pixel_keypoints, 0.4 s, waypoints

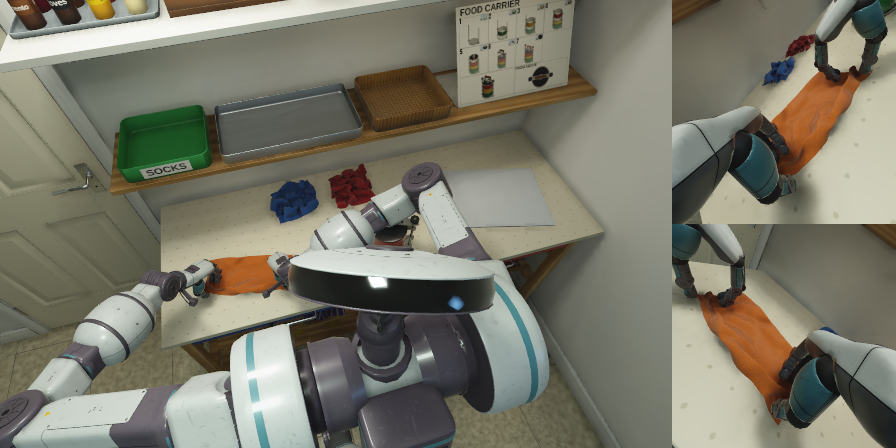R -185 191 1353, 3 56 83, -48 -72 50, 38, tips 22 29 153, 30 87 154, 6 88 154. L -435 216 1344, 2 56 83, -37 77 -51, 37, tips 22 -28 153, 30 -87 154, 6 -84 154. Base. Camera 2036, -2 -58 -81

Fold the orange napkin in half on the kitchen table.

R441555498450591496442568500t500499501i500503501m500501500 L364567497369603496379578500t500501500i500498500m500496500 B500500500
